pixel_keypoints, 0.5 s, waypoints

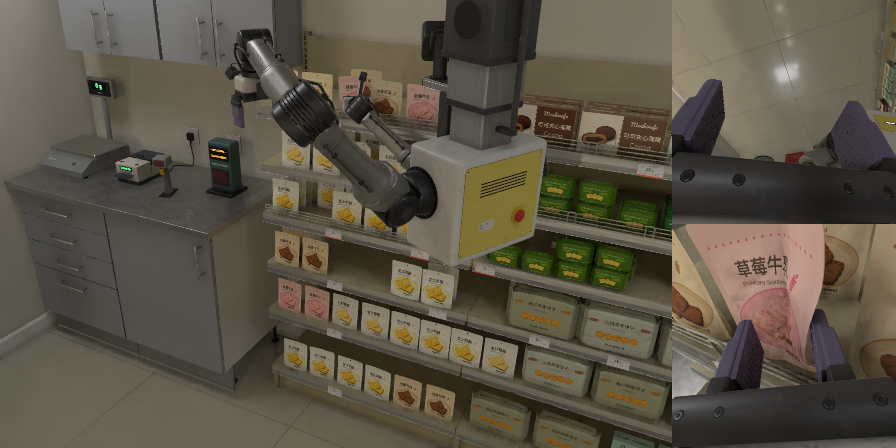R 70 -437 2260, -4 -34 94, 100 -2 3, 42. L -187 -258 1544, 1 90 43, 83 -24 50, 94. Base. Camera 1342, -1 -90 -43

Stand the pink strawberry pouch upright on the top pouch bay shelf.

R523335458506326460535326460 B500500500
